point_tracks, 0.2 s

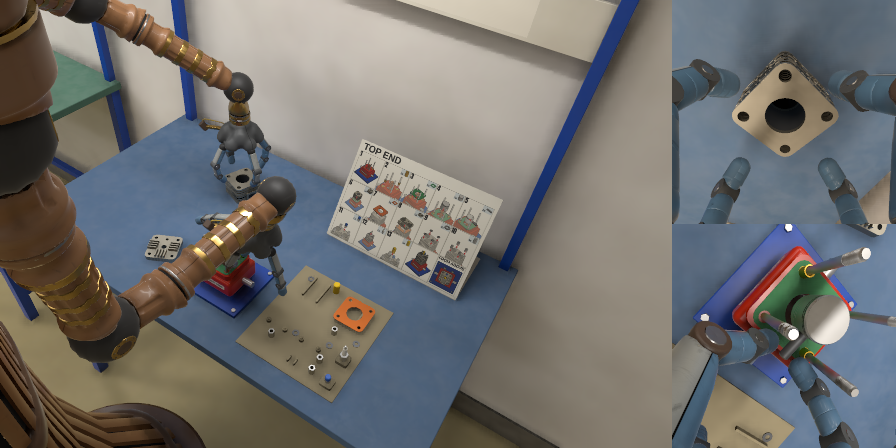R -239 81 1300, -41 50 76, 51 -57 64, 21, tips 0 -20 179, 133 0 167, 0 20 179, -137 0 165. L -288 -164 1602, -9 72 69, -61 -59 53, 108, tips 0 64 179, 64 0 179, 0 -64 179, -64 0 178. Base. Camera 1108, 9 -71 -69
0: (252.9, 232.4, 1.208)
1: (233.7, 260.7, 1.287)
2: (244.0, 250.7, 1.313)
3: (0.000, -0.020, 0.179)
4: (0.133, 0.000, 0.167)
5: (0.000, 0.020, 0.179)
6: (-0.137, 0.000, 0.165)
10: (239.7, 136.9, 1.519)
11: (230.7, 158.6, 1.636)
12: (252.2, 180.8, 1.568)
13: (0.000, 0.064, 0.179)
14: (0.064, 0.000, 0.179)
15: (0.000, -0.064, 0.179)
16: (-0.064, 0.000, 0.178)
base: (0.000, 0.000, 0.000)

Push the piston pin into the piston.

0: (251.1, 229.3, 1.206)
1: (233.9, 260.0, 1.283)
2: (244.3, 249.9, 1.310)
4: (0.145, 0.000, 0.158)
6: (-0.145, 0.000, 0.158)
10: (239.7, 136.9, 1.519)
11: (230.7, 158.5, 1.636)
12: (252.2, 180.8, 1.568)
